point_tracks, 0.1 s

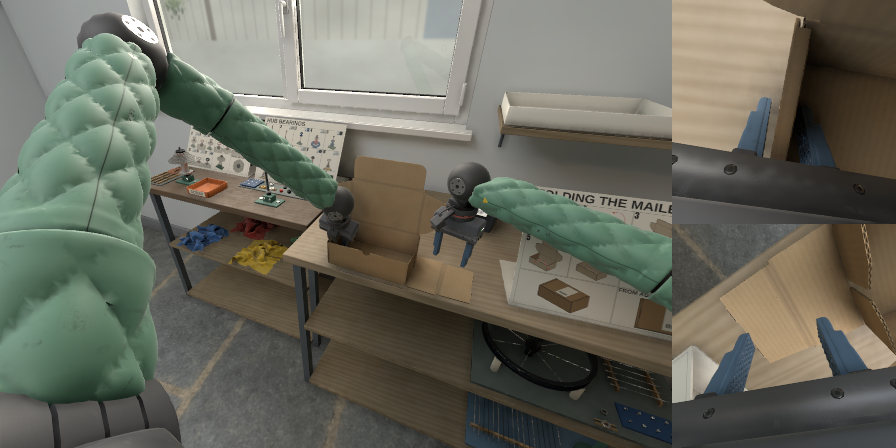R 297 82 768, 1 85 53, -74 -35 57, 63. L 13 57 948, 4 54 84, 88 38 -29, 27. Base. Camera 1327, 0 -85 -52
0: (458.9, 215.0, 0.704)
1: (465.1, 261.5, 0.744)
2: (434.2, 248.3, 0.792)
10: (337.8, 220.4, 0.847)
11: (345.6, 243.6, 0.942)
12: (332.7, 237.8, 0.955)
base: (0.000, 0.000, 0.000)

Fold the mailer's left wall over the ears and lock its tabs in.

0: (464.3, 219.4, 0.703)
1: (463.1, 260.2, 0.762)
2: (445.4, 257.2, 0.773)
10: (337.1, 222.6, 0.851)
11: (345.2, 245.1, 0.946)
12: (332.4, 239.3, 0.960)
